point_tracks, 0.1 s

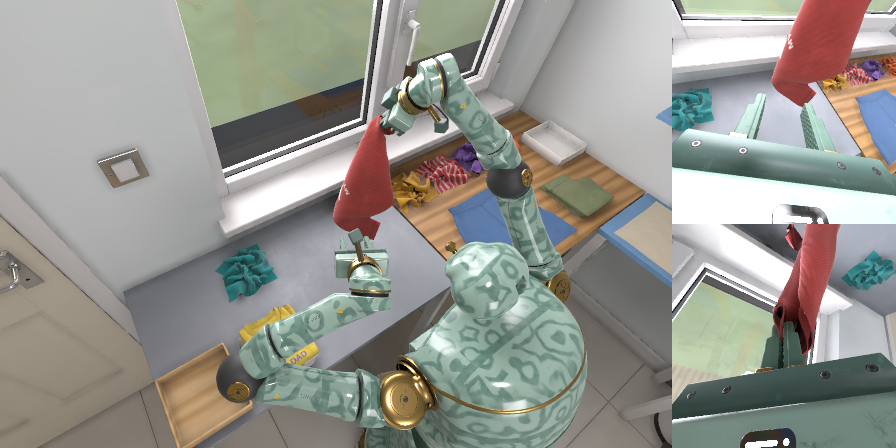R 107 -237 862, -41 16 90, -33 89 -30, 3. L 45 44 861, -9 -41 91, 100 -3 8, 46. Base. Camera 1049, 5 -61 -79
0: (409.5, 100.3, 0.754)
1: (381.0, 119.7, 0.866)
2: (378.3, 127.4, 0.859)
10: (361.7, 267.8, 0.752)
11: (367.7, 241.1, 0.864)
12: (340.3, 241.9, 0.858)
base: (0.000, 0.000, 0.000)

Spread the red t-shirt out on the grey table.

0: (408.9, 100.7, 0.755)
1: (381.0, 120.6, 0.866)
2: (377.4, 126.8, 0.859)
10: (361.9, 267.8, 0.752)
11: (367.8, 241.1, 0.864)
12: (340.4, 241.9, 0.858)
